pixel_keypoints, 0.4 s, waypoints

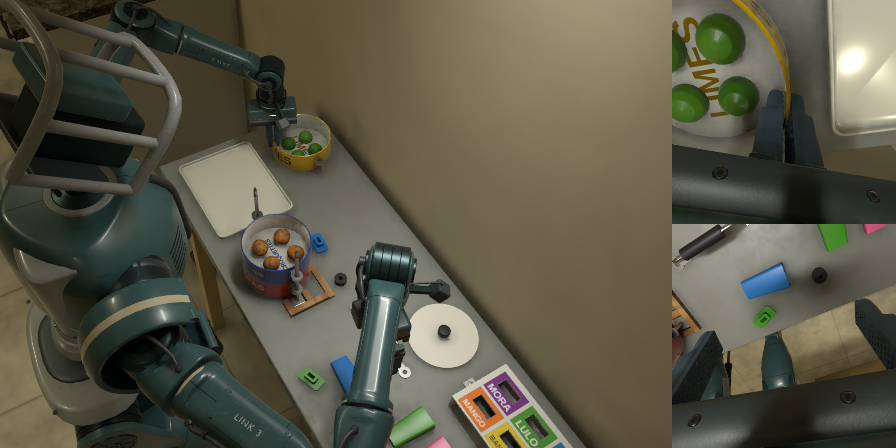R 67 184 1078, -3 60 80, 33 76 -56, 110. L -153 -204 1614, -4 60 80, -99 9 -12, 4. Base. Camera 1214, 4 -60 -80

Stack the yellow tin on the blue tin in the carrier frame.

R547610500 L436300458435359460442356462
